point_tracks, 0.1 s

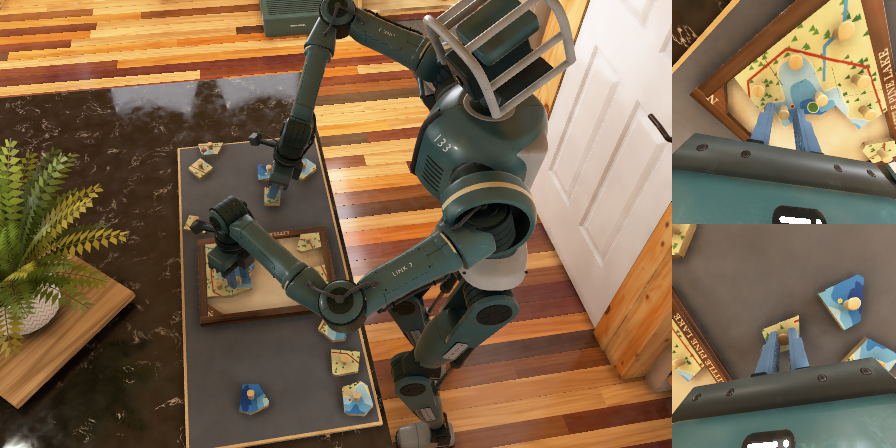R -158 -82 1647, -33 60 73, 10 -75 66, 13. L -218 119 1465, -2 66 75, 61 -59 53, 27. Base. Camera 1236, 2 -66 -75
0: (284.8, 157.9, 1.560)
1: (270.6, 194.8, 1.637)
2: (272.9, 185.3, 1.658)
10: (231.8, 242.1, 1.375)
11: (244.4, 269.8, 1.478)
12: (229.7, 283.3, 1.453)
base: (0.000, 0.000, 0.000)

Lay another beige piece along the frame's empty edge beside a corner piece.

0: (285.0, 150.8, 1.535)
1: (271.2, 187.4, 1.615)
2: (272.1, 181.5, 1.628)
10: (234.3, 238.2, 1.354)
11: (246.8, 266.6, 1.457)
12: (231.9, 280.2, 1.431)
